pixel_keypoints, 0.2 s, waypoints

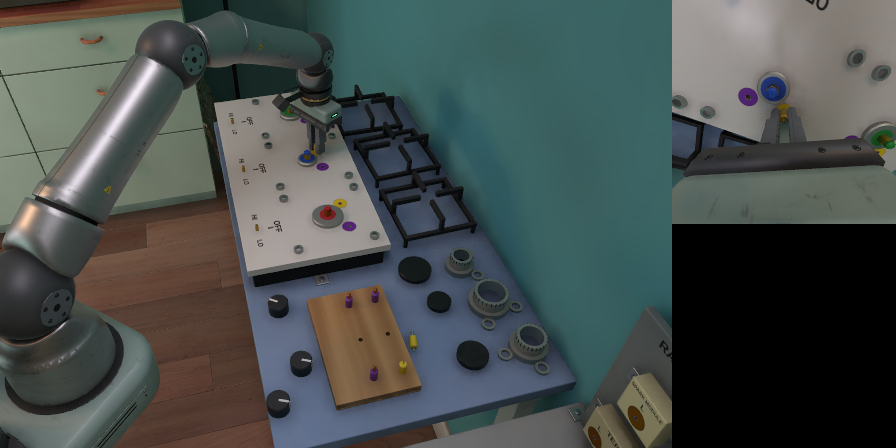R -42 -172 1303, 0 72 69, -70 -49 52, 11. Base. Camera 854, 0 -72 -69

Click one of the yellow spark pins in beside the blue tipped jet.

R479312500488390496472376504 B500500500
